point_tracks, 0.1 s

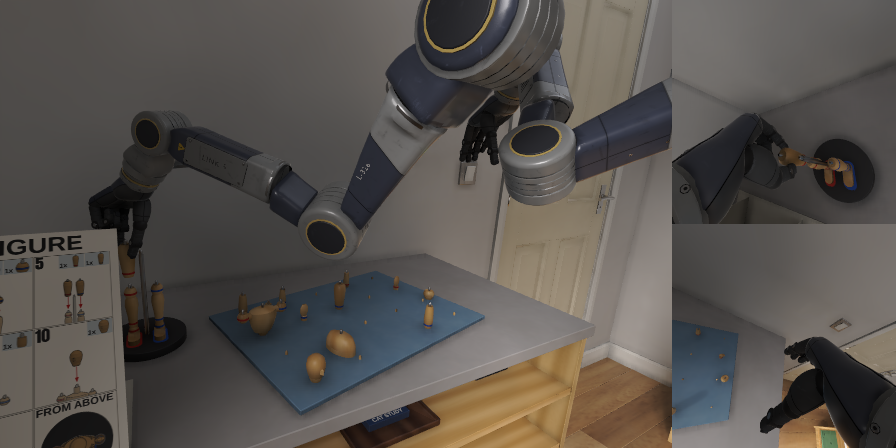R 322 -149 822, -4 97 22, -19 -22 96, 96, tips 15 -12 123, 21 106 124, 4 106 125, -13 107 122, -28 104 102. L -378 43 658, -12 99 12, 84 16 -51, 12, tips 15 -28 124, 15 -65 126, 6 -44 64, -10 -42 57, -22 -41 52. Base. Camera 394, 4 -97 -22
0: (484.5, 101.2, 0.796)
1: (493.3, 158.4, 0.767)
2: (464.0, 155.7, 0.878)
3: (0.015, -0.012, 0.123)
4: (0.021, 0.106, 0.124)
5: (0.004, 0.106, 0.125)
6: (-0.013, 0.107, 0.122)
7: (-0.028, 0.104, 0.102)
10: (128.9, 180.6, 0.643)
11: (130.4, 248.9, 0.650)
12: (120.7, 245.4, 0.666)
13: (0.015, -0.028, 0.124)
14: (0.015, -0.065, 0.126)
15: (0.006, -0.044, 0.064)
16: (-0.010, -0.042, 0.057)
17: (-0.022, -0.041, 0.052)
base: (0.000, 0.000, 0.000)

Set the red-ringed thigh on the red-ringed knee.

0: (484.5, 101.2, 0.796)
1: (493.2, 158.4, 0.767)
2: (464.0, 155.8, 0.878)
10: (128.5, 184.7, 0.645)
11: (128.5, 252.2, 0.653)
12: (122.4, 250.0, 0.663)
13: (0.016, -0.041, 0.121)
14: (0.017, -0.053, 0.122)
15: (0.006, -0.045, 0.063)
16: (-0.011, -0.043, 0.055)
17: (-0.022, -0.042, 0.050)
